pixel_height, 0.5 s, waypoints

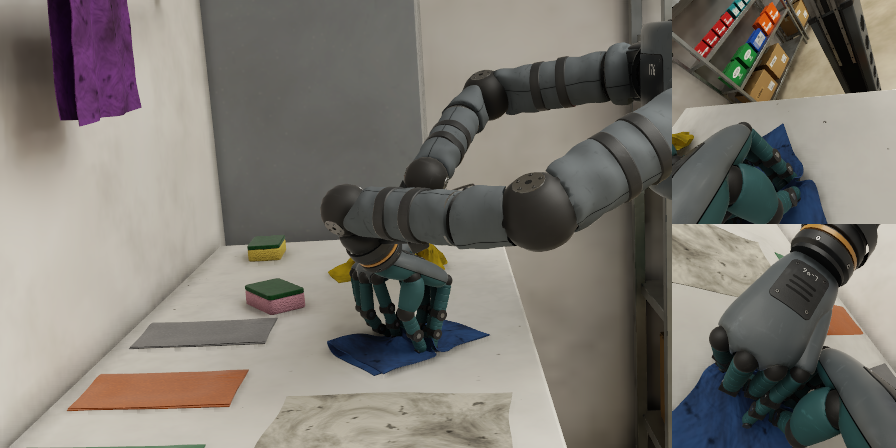R 49 387 1185, 4 100 -7, -78 -2 -62, 0, tips 16 34 123, 22 50 126, 4 48 124, -12 47 122, -28 49 109. L 91 386 1123, 1 100 2, -79 3 -62, 1, tips 16 -31 123, 21 -46 124, 4 -46 124, -12 -46 121, -28 -88 110. Camera 401, -2 19 98, 100 8 0

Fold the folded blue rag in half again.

R394330011500501496500t505542478i495474486m502489495r500500499l501500500 L427342013497500500499t504459479i496523487m501511494r501504498l501500500
